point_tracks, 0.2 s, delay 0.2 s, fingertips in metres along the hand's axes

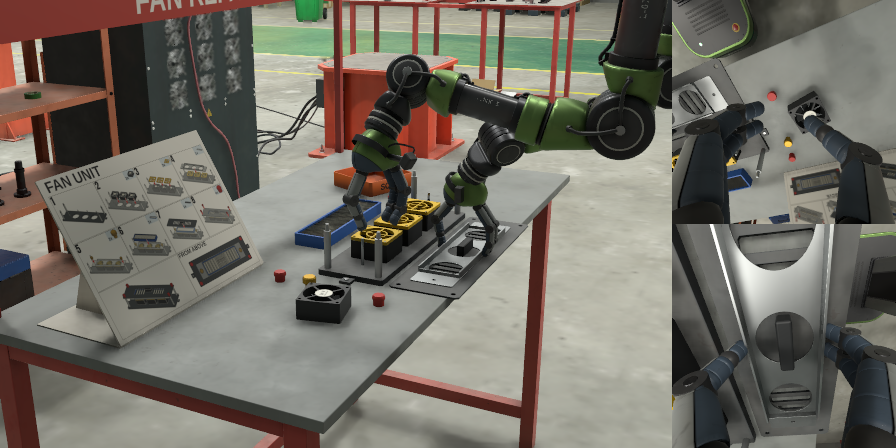R 265 41 1803, 2 95 32, 89 13 -44, 80, tips 0 -48 145, 12 49 147, -12 49 147. L 69 -10 1481, 2 95 32, -80 21 -57, 44, tips 0 31 145, 12 -30 146, -12 -30 146. Base. Camera 647, -1 -95 -32
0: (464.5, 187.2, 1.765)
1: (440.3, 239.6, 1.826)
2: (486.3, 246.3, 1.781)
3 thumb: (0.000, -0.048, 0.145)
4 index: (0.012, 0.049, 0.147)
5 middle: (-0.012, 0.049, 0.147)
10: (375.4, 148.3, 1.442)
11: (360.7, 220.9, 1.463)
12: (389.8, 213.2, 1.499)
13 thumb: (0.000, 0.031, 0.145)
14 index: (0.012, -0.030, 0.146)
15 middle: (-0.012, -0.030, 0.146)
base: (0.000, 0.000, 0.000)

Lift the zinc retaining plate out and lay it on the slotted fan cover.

0: (464.4, 183.2, 1.763)
1: (438.3, 235.6, 1.825)
2: (488.4, 242.6, 1.777)
3 thumb: (0.000, -0.053, 0.145)
4 index: (0.012, 0.054, 0.147)
5 middle: (-0.012, 0.054, 0.147)
10: (375.3, 148.4, 1.442)
11: (360.6, 221.0, 1.463)
12: (389.8, 213.3, 1.499)
13 thumb: (0.000, 0.032, 0.145)
